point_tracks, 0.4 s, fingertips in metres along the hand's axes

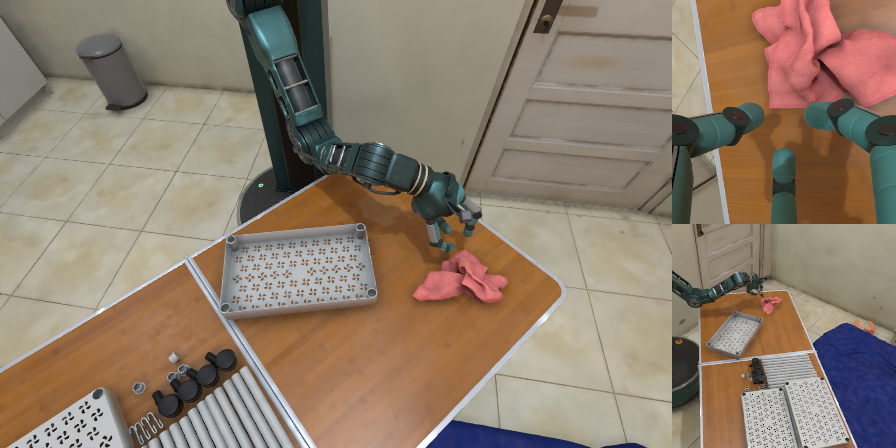R 243 22 745, 49 64 59, -86 29 41, 35, tips 0 -25 152, 22 13 152, -23 13 153. Camera 1394, -3 -59 -81
0: (433.6, 193.6, 0.674)
1: (466.5, 229.9, 0.733)
2: (439.8, 237.2, 0.756)
3 thumb: (0.000, -0.025, 0.152)
4 index: (0.022, 0.013, 0.152)
5 middle: (-0.023, 0.013, 0.153)

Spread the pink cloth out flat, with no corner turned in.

0: (456.1, 201.3, 0.693)
1: (484.3, 239.0, 0.751)
2: (459.3, 250.2, 0.760)
3 thumb: (0.000, -0.026, 0.153)
4 index: (0.023, 0.013, 0.153)
5 middle: (-0.023, 0.014, 0.153)
